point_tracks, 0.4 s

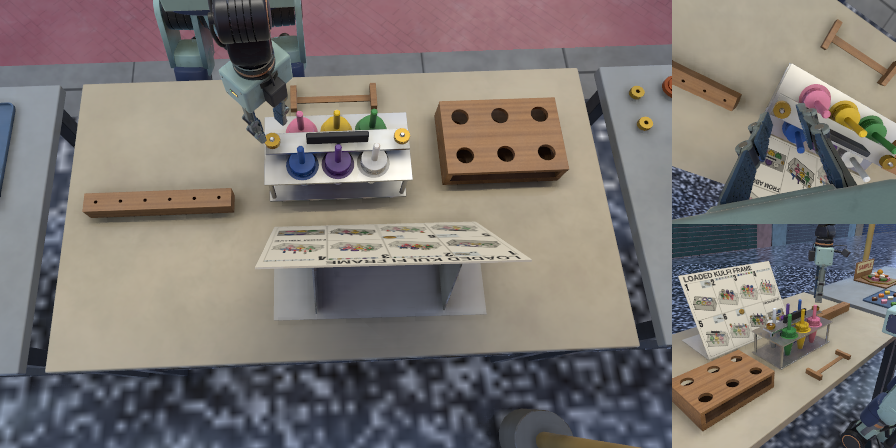R -122 -183 938, 0 32 95, 70 -68 23, 40. Base. Camera 1022, 1 -32 -95
0: (259.0, 84.9, 0.825)
1: (256.1, 133.1, 0.932)
2: (280.1, 112.2, 0.945)
base: (0.000, 0.000, 0.000)

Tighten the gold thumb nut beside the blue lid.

0: (257.9, 81.9, 0.818)
1: (255.0, 130.6, 0.925)
2: (279.2, 109.6, 0.939)
